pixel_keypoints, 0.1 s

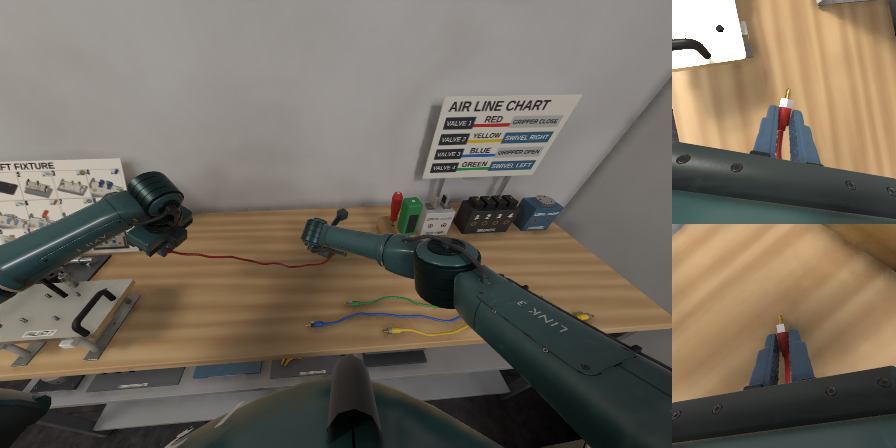R 8 77 735, 27 26 93, 89 29 -34, 13. L -409 58 540, -46 53 71, 33 -64 69, 14. Base. Camera 562, 0 -76 -65

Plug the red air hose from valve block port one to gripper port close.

R492514449500525455505528461 L319491468331527471324536489 B500500500
